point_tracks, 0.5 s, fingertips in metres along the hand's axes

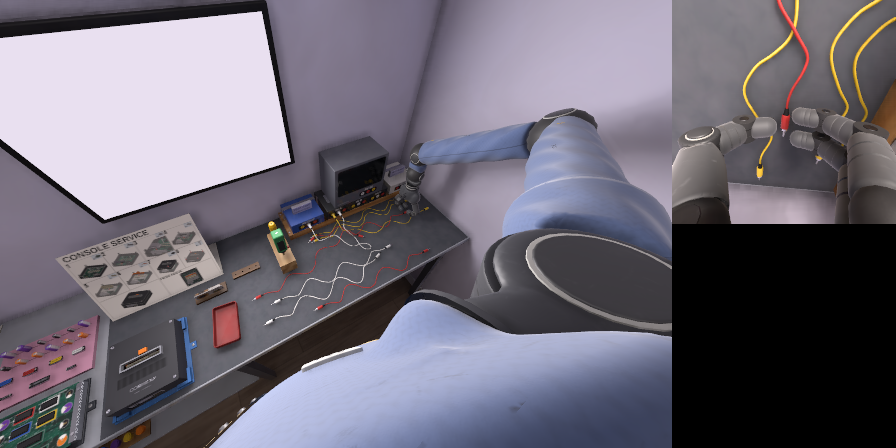R 373 -71 1197, 9 58 81, -53 -66 53, 16, tips 0 -20 158, 15 18 160, -15 18 160. Base. Head -29 52. Camera 925, 0 -62 -79
0: (408.7, 194.4, 1.100)
1: (407.1, 211.9, 1.187)
2: (402.4, 207.6, 1.207)
3 thumb: (0.000, -0.020, 0.158)
4 index: (0.015, 0.018, 0.160)
5 middle: (-0.015, 0.018, 0.160)
base: (0.000, 0.000, 0.000)
head: (-0.499, 0.900)

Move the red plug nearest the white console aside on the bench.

0: (408.0, 195.0, 1.104)
1: (406.4, 212.3, 1.192)
2: (401.8, 208.1, 1.211)
4 index: (0.015, 0.019, 0.160)
